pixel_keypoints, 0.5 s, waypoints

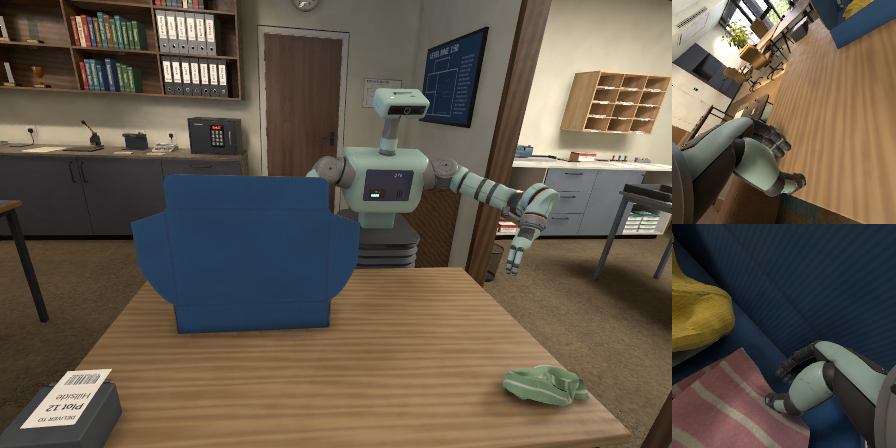R -318 221 883, -7 88 47, 12 48 -87, 22, tips 13 22 104, 18 57 105, 3 57 105. L 484 119 878, -5 94 35, 61 -25 76, 34, tips 13 -16 105, 18 -63 105, 4 -63 105. Base. Camera 566, 5 -94 -35

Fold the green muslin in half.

R378484517384539505380552493t500500500i500500500m500500500 L686502500676557504673569496t500500500i500500500m500500500 B500500500
